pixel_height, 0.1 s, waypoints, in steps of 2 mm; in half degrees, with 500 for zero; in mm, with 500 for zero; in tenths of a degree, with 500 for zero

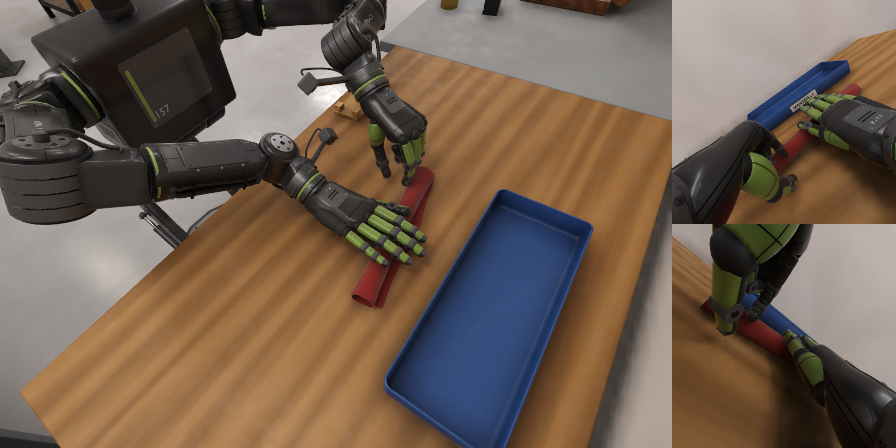R 24 528 336, 39 87 -30, 70 -49 -53, 29, tips 57 104 73, 27 143 97, 5 153 102, -18 145 97, -38 122 86. L 64 462 435, 7 96 -28, -68 25 69, 14, tips 15 -26 124, 15 -68 125, 6 -43 74, -10 -40 66, -22 -40 59. Base. Camera 1376, -7 81 59, 100 8 0

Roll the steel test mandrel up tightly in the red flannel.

R389253424502500501501t499499502i500499501m500500500r500500500l497502495 L406184452500500500501t500501500i500500499m500500500r500500499l500500500 B500500500
